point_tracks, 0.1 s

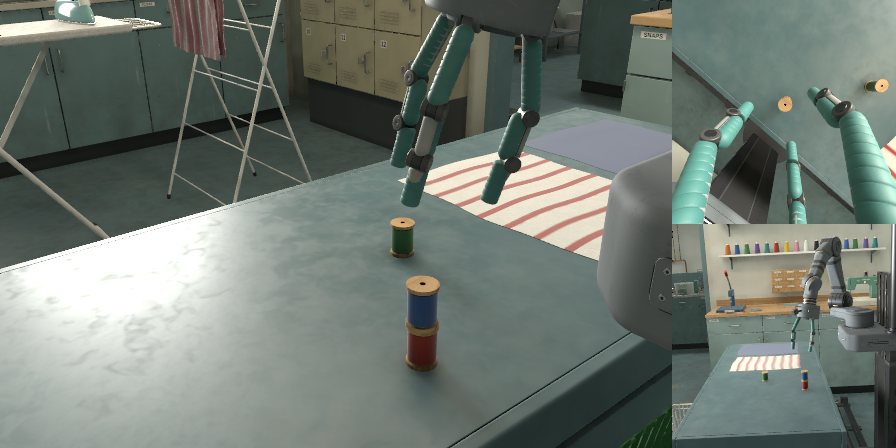R 87 -39 570, -22 88 41, -50 -46 73, 90. Camera 395, -3 -91 -41
0: (476.7, 42.0, 0.521)
1: (475.0, 206.1, 0.530)
2: (398.2, 154.2, 0.610)

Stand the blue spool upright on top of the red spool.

done
